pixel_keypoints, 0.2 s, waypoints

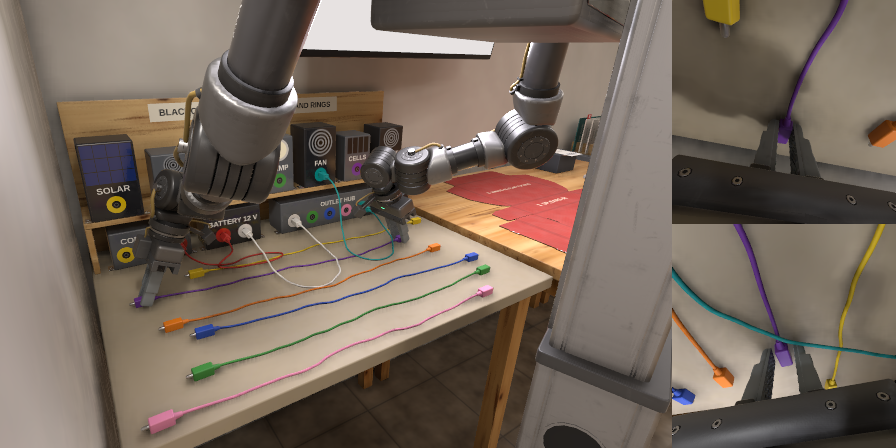R 163 29 1051, 31 75 58, -61 -31 73, 24. L -353 135 770, -36 92 14, 53 32 -78, 15. Base. Camera 437, 2 -93 -38

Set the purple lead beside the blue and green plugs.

R552460500565518509559513492 L330518500312610508310603493
